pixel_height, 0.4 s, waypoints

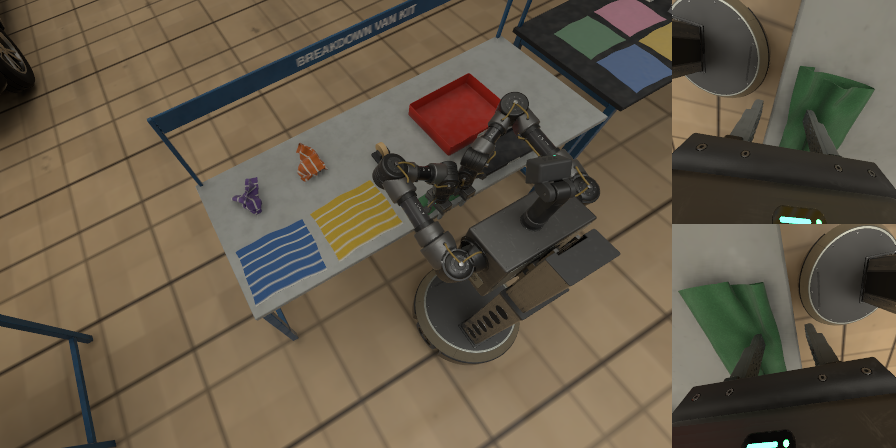R 412 1393 804, 0 100 0, 52 0 -85, 56. L 310 1393 743, 0 100 0, -54 0 84, 56. Base. Camera 1407, -8 89 45, 100 9 0

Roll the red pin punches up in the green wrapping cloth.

R459202012499500499499 L437215012499500500499 B500500500
